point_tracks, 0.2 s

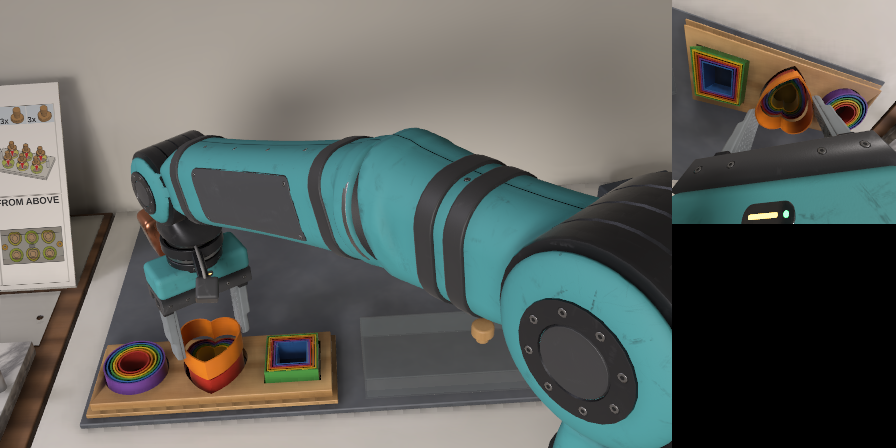R -153 134 977, 6 82 56, -85 34 -40, 74. Camera 734, -6 -82 -57
0: (194.1, 254.3, 0.910)
1: (244.0, 318.3, 0.996)
2: (173.7, 348.4, 0.958)

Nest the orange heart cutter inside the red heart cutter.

0: (195.1, 256.9, 0.912)
1: (241.7, 321.8, 0.997)
2: (178.0, 349.2, 0.963)
